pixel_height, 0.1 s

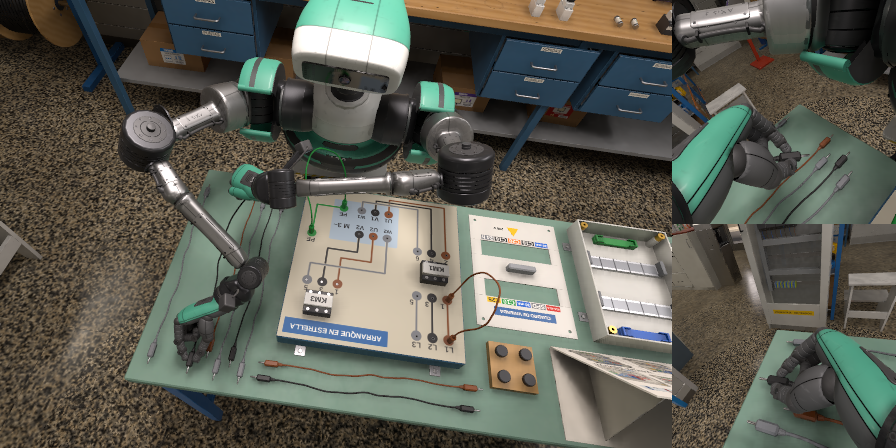R -237 840 212, -11 71 -70, -99 0 15, 1, tips 16 36 124, 16 59 126, 7 45 65, -10 43 58, -22 41 53. L -128 732 568, 6 94 33, 87 12 -49, 0, tips 15 -37 124, 16 -59 125, 7 -45 63, -10 -43 56, -22 -41 52. Base. Camera 875, 6 83 55, 100 -7 0

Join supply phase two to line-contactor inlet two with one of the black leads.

R190354039499500499499t500507498i501492497m500500500r500501499l500500500 L267191168478530511499t501488496i502512495m500500499r500500500l501500501 B500500500
